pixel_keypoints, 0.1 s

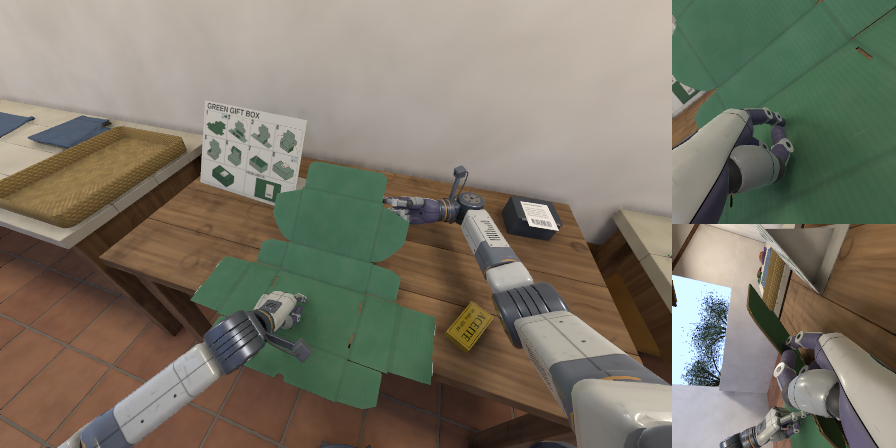R 139 -32 649, -75 22 -62, -66 -21 72, 0, tips 33 78 94, 30 112 121, 6 40 64, -10 37 59, -22 38 55. L -110 237 613, 3 66 75, -25 73 -63, 0, tips 32 -78 94, 29 -112 121, 6 -41 64, -10 -37 59, -22 -37 55. Base. Head -7 45. Camera 603, 0 -71 -70

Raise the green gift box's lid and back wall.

R575479473557490449550488447t500500500i499496501m500500500r500500500l500500500 L445616523451658511454646512t500500500i500514504m500500500r500500500l501501500
